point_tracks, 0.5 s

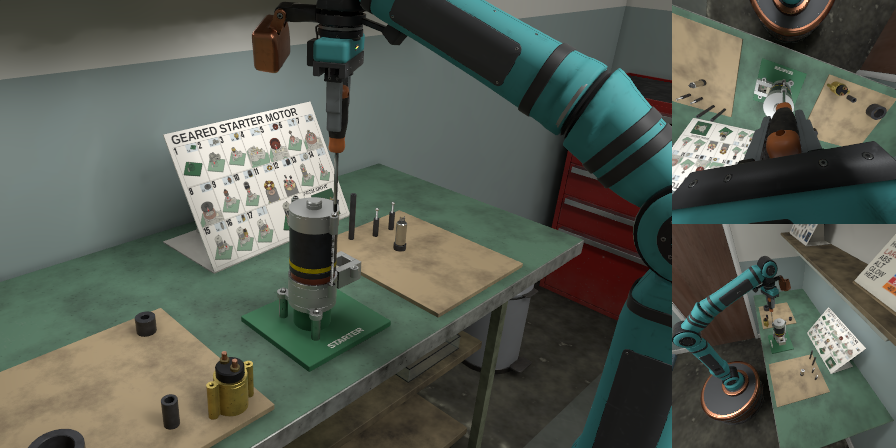R 3 -156 908, -3 90 43, -26 41 -87, 31. Base. Camera 654, 4 -90 -44
0: (339.5, 35.2, 0.856)
1: (341.1, 113.9, 0.930)
2: (332.2, 122.9, 0.885)
base: (0.000, 0.000, 0.000)

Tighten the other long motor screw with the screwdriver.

0: (339.6, 35.0, 0.856)
1: (326.2, 115.4, 0.920)
2: (347.8, 121.0, 0.896)
